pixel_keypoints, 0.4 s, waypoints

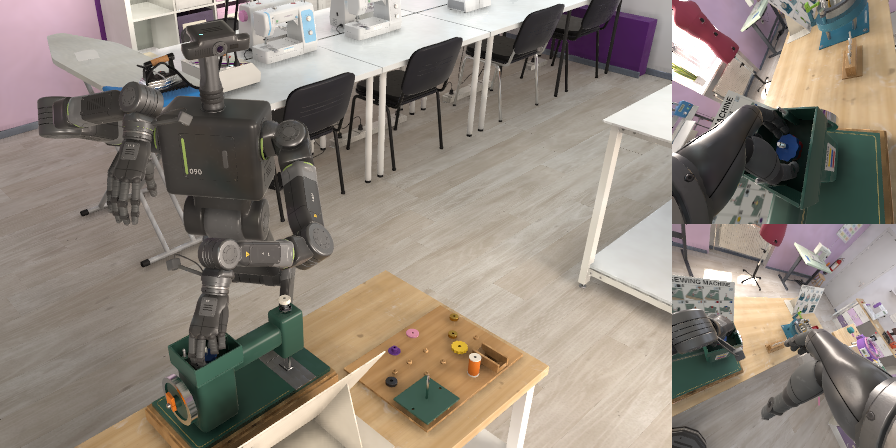R -414 -40 1494, 1 85 52, -17 52 -84, 96, tips 15 -12 123, 21 106 124, 4 106 125, -13 107 122, -28 104 102. L -283 283 1522, 1 85 52, 17 -52 84, 48, tips 15 -15 124, 24 -79 125, 6 -78 125, -10 -41 63, -22 -40 58. Base. Camera 1280, -1 -85 -52

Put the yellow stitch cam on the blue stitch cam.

R298395500t500500500 L362603485373653488362686483t500500500i500500500m500500500r500500503l501501502 B500500500
